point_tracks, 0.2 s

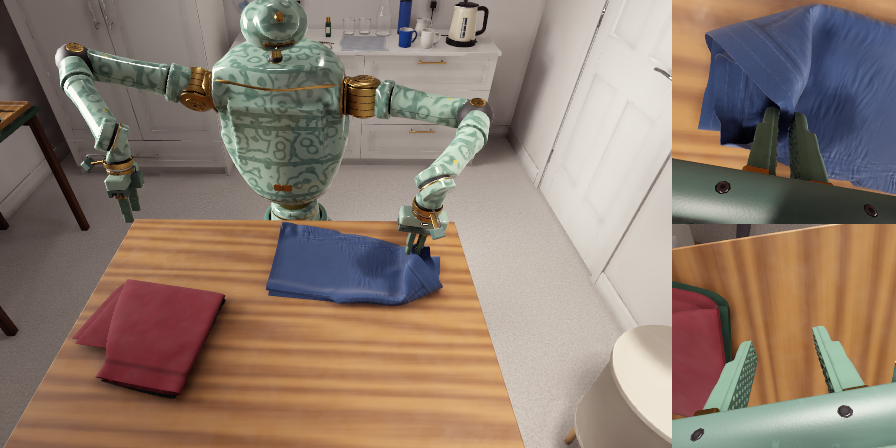R -541 -32 1146, -2 85 53, -10 -53 84, 51. L 196 65 1099, -12 75 65, -99 -14 -2, 11. Base. Camera 866, 0 -77 -64
0: (120.1, 169.8, 1.082)
1: (127.1, 218.0, 1.116)
2: (135.1, 204.6, 1.175)
10: (423.9, 212.4, 1.021)
11: (405.9, 247.7, 1.098)
12: (418.0, 249.4, 1.099)
base: (0.000, 0.000, 0.000)

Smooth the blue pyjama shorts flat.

0: (120.1, 169.9, 1.082)
1: (127.1, 218.1, 1.116)
2: (135.1, 204.6, 1.175)
10: (429.8, 217.2, 1.029)
11: (411.5, 252.1, 1.106)
12: (422.0, 253.7, 1.107)
